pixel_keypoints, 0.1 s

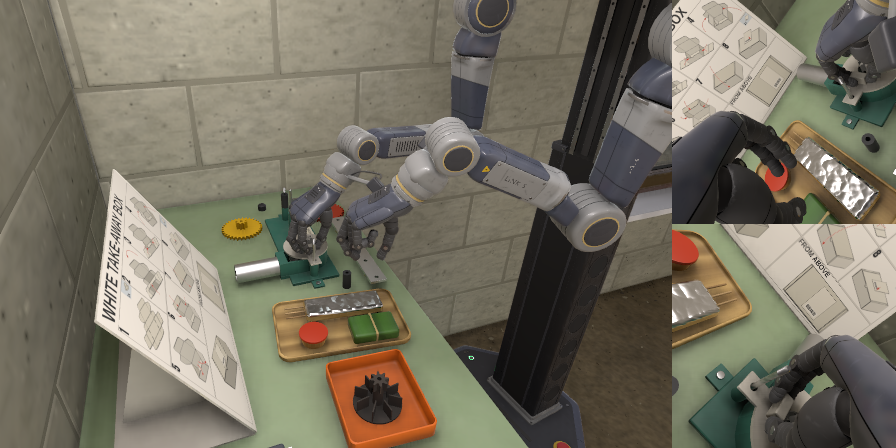R -53 49 981, -6 83 55, -82 27 -50, 15, tips 14 31 124, 23 56 123, 7 65 126, -10 43 56, -22 42 51. L 58 48 801, -1 86 51, 99 8 -13, 28, tips 15 -26 125, 24 -69 126, 6 -69 125, -10 -40 66, -21 -39 60. Base. Camera 601, 1 -86 -51

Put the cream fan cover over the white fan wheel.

R476461502478531498469535505t499504499i500499500m500495499r500499500l500500500 L535448501547541500517537501t500500500i500500500m500500500r500500500l501500499 B500500500
